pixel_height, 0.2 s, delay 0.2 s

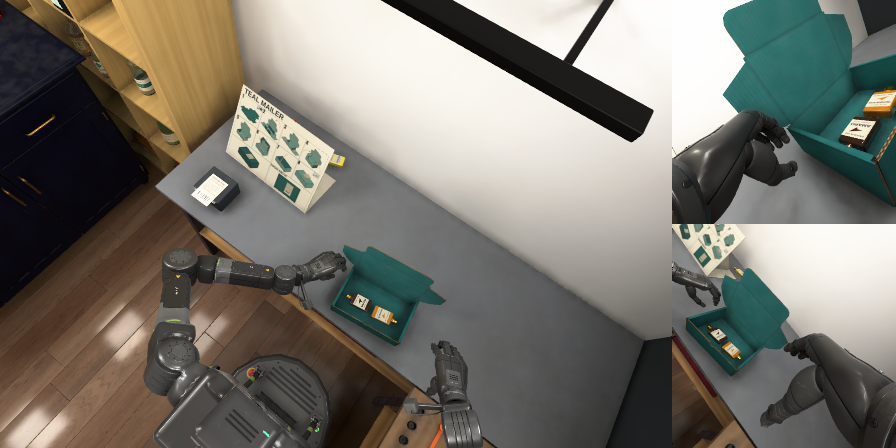R 335 1040 58, 2 99 10, 22 -10 97, 96, tips 15 -12 123, 21 104 125, 4 106 125, -13 107 122, -28 104 103. L 111 1301 385, 45 88 15, -75 47 -47, 29, tips 15 -25 124, 21 -69 125, 4 -69 125, -12 -69 121, -27 -71 110. Base. Camera 1374, 8 91 40, 100 -8 0

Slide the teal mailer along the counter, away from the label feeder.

R432368334t500500500i500502500m500500500r500500500l500501500 L341272037500502500501t500500500i500500500m500501500l500500500 B500500500
